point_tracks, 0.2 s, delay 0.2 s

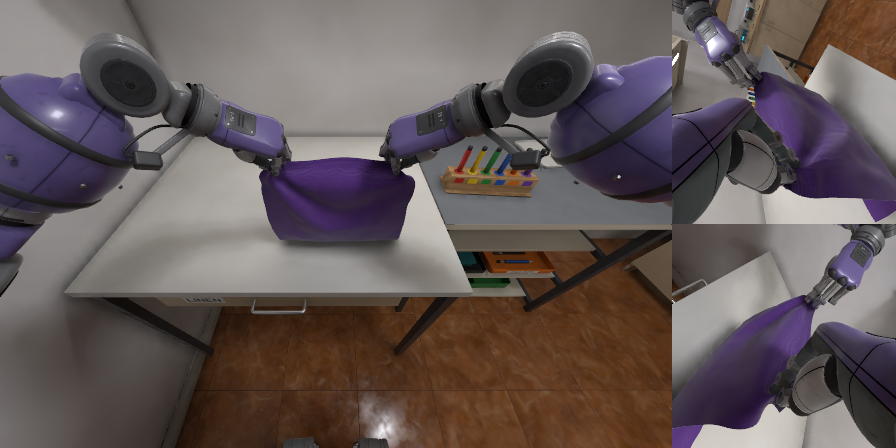R 121 -110 430, 0 18 98, -100 0 0, 0, tips 12 44 124, 22 51 126, 1 52 126, -13 47 122. L -120 -110 430, 0 18 98, -100 0 0, 0, tips 16 -41 124, 25 -50 126, 6 -49 125, -10 -43 56. Base. Head 0 49. Camera 1328, 0 -66 -75
0: (421.6, 128.5, 0.312)
1: (403.2, 165.5, 0.430)
2: (392.8, 165.5, 0.430)
3: (0.012, 0.044, 0.124)
4: (0.022, 0.051, 0.126)
5: (0.001, 0.052, 0.126)
6: (-0.013, 0.047, 0.122)
10: (248.9, 128.7, 0.312)
11: (267.4, 165.6, 0.430)
12: (277.8, 165.6, 0.430)
13: (0.016, -0.041, 0.124)
14: (0.025, -0.050, 0.126)
15: (0.006, -0.049, 0.125)
16: (-0.010, -0.043, 0.056)
base: (0.000, 0.000, 0.000)
head: (0.002, 0.850)

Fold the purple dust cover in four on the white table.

0: (420.1, 162.3, 0.318)
1: (402.6, 193.3, 0.435)
2: (392.3, 193.3, 0.435)
3: (0.022, 0.085, 0.095)
4: (0.018, 0.022, 0.109)
5: (0.006, 0.037, 0.117)
10: (250.6, 162.5, 0.318)
11: (268.1, 193.4, 0.435)
12: (278.4, 193.4, 0.435)
13: (0.022, -0.085, 0.095)
14: (0.015, -0.026, 0.112)
15: (0.004, -0.027, 0.110)
16: (-0.010, -0.042, 0.056)
